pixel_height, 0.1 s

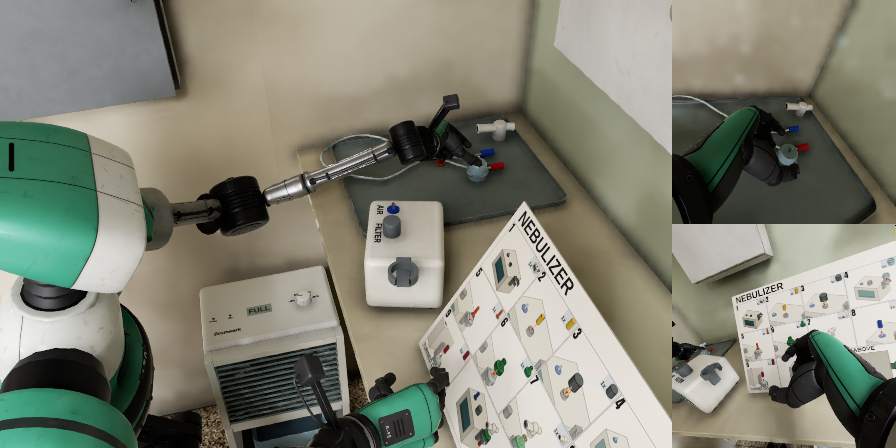R 51 724 557, 14 52 84, 98 -20 -4, 28, tips 15 17 125, 15 76 125, 6 44 74, -10 40 66, -21 39 60. L 223 794 1169, 75 65 12, 15 0 -99, 33, tips 15 -14 124, 15 -80 125, 7 -44 74, -10 -40 66, -21 -39 60. Base. Camera 867, -4 64 77, 100 7 0

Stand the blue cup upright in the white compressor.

R412376143500500500501t500500500i500500500m500500500r500500500l501500500 L471154066t500500500i500500500m500500500l500500500
